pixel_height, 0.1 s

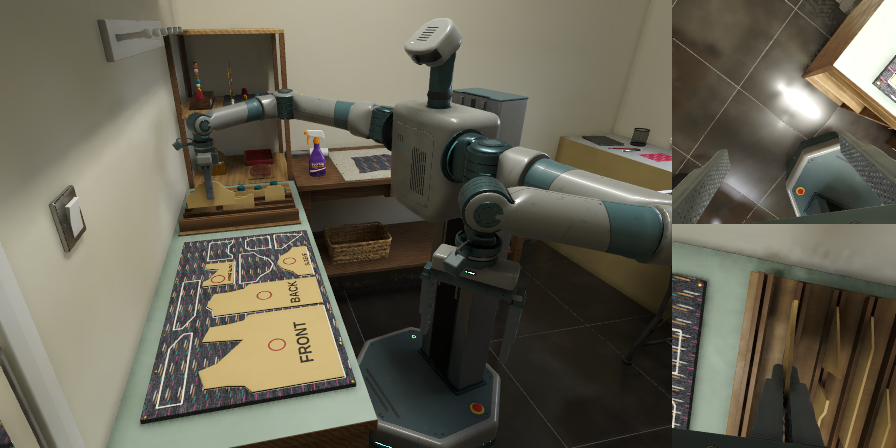R -462 563 1404, 0 100 0, -25 0 97, 4. L 220 506 570, 0 100 0, -85 0 53, 128. Base. Camera 679, 0 44 90, 100 1 0

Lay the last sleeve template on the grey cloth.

R212192143501476500496 L462338173500500500500 B500500500
